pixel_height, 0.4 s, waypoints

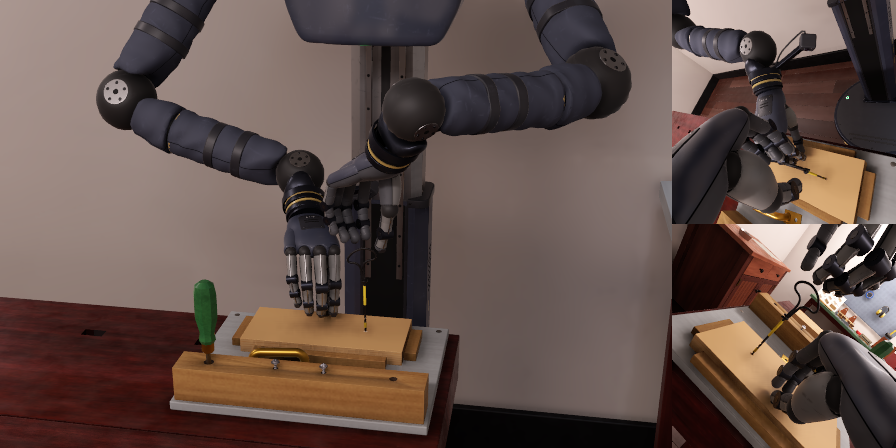R -17 614 1288, 6 92 -38, 14 -38 -91, 1, tips 15 39 124, 21 55 125, 4 55 125, -12 56 122, -27 58 110. L 42 491 1242, 0 100 0, 54 0 -84, 29, tips 15 -25 124, 21 -69 126, 4 -69 125, -12 -69 121, -28 -71 109. Base. Camera 652, 0 36 93, 100 1 0

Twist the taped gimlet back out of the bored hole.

R326311029501500500513t500486502i500500500m500499500r500500500l500501500 L367237160500584499501t500500500i500500500m500500500l500500500
